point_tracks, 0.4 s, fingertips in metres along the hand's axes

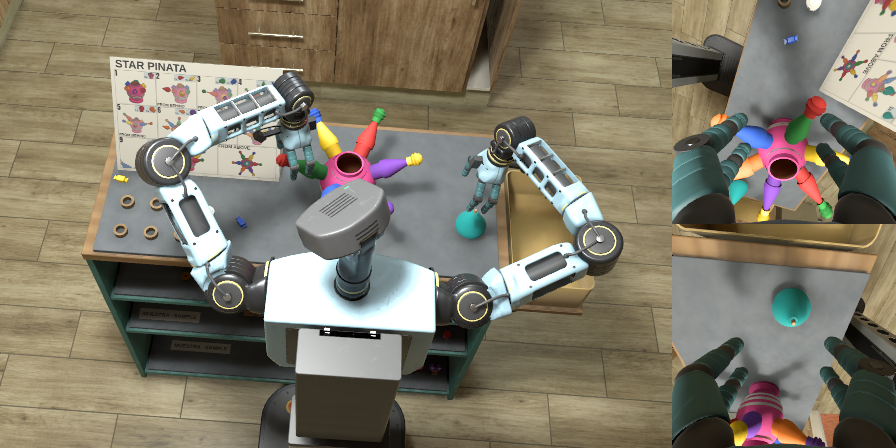R 332 -81 1877, -24 51 83, 2 85 -52, 84, tips 19 -50 131, 19 50 131, -19 49 131, -19 -50 131. L -95 -152 1795, -4 52 85, -35 -81 48, 75, tips 19 45 131, 19 -46 131, -19 -45 131, -19 45 131. Base. Camera 2566, 4 -52 -85
0: (494.9, 160.0, 1.778)
1: (471.9, 171.2, 1.904)
2: (476.9, 207.3, 1.850)
3 thumb: (0.019, -0.050, 0.131)
4 index: (0.019, 0.050, 0.131)
5 middle: (-0.019, 0.049, 0.131)
6 ring: (-0.019, -0.050, 0.131)
10: (292.9, 123.5, 1.693)
11: (286.7, 140.8, 1.818)
12: (300.4, 172.6, 1.772)
13 thumb: (0.019, 0.045, 0.131)
14 index: (0.019, -0.046, 0.131)
15 middle: (-0.019, -0.045, 0.131)
16 ring: (-0.019, 0.045, 0.131)
base: (0.000, 0.000, 0.000)

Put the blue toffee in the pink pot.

0: (487.4, 173.2, 1.801)
1: (474.6, 184.1, 1.930)
2: (479.8, 220.0, 1.876)
4 index: (0.019, 0.051, 0.131)
5 middle: (-0.019, 0.050, 0.131)
10: (269.6, 135.4, 1.699)
11: (271.8, 151.3, 1.826)
12: (270.3, 185.0, 1.776)
13 thumb: (0.019, 0.046, 0.131)
15 middle: (-0.019, -0.046, 0.131)
